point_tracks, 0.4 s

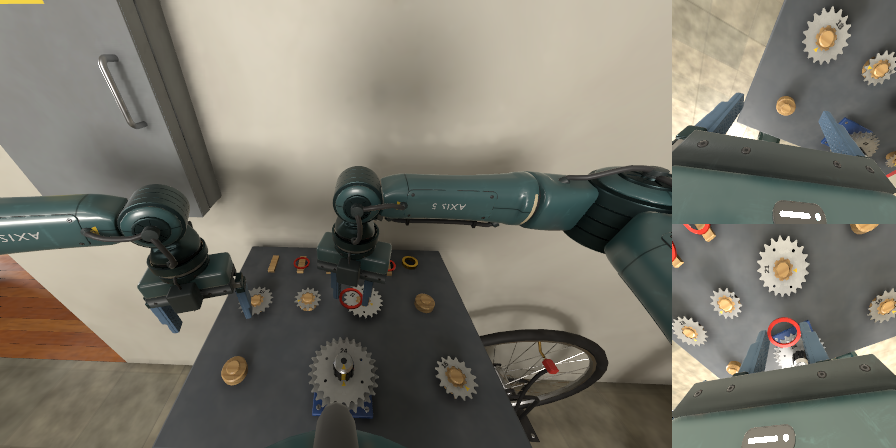R 28 130 431, 0 81 59, 96 17 -23, 43. L -213 160 402, 1 82 58, 97 -14 18, 106. Base. Head 0 35. Camera 480, 0 -81 -58
0: (353.5, 244.3, 0.361)
1: (334.0, 289.4, 0.438)
2: (367.4, 297.7, 0.424)
10: (184.9, 266.4, 0.332)
11: (249.5, 308.2, 0.413)
12: (171.3, 323.6, 0.391)
base: (0.000, 0.000, 0.000)
head: (0.000, 0.619)

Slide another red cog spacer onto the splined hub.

0: (347.1, 287.1, 0.292)
1: (329.7, 333.3, 0.368)
2: (360.1, 342.2, 0.356)
10: (177.2, 265.0, 0.336)
11: (242.4, 306.8, 0.417)
12: (164.4, 321.7, 0.394)
head: (-0.001, 0.619)
